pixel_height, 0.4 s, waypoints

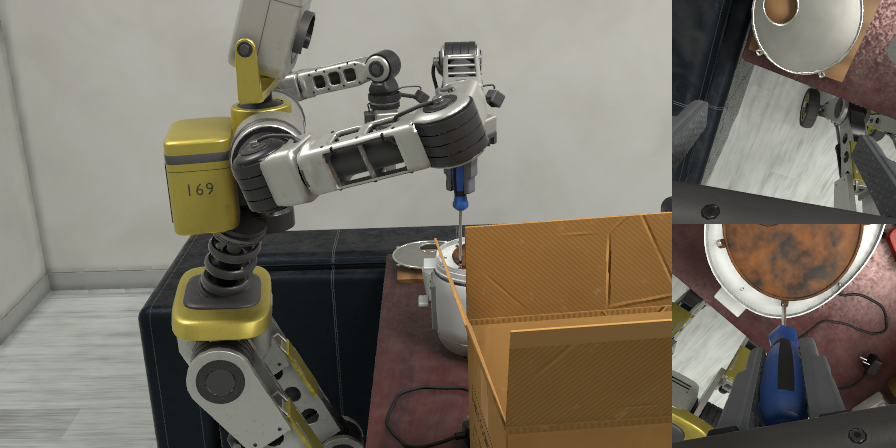R 177 492 1561, -2 100 2, 79 3 -61, 24. L 73 576 2020, 0 100 0, 6 0 -100, 110. Base. Camera 817, -2 33 94, 100 7 0

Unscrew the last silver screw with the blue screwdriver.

R459184324500504500476 L387161241
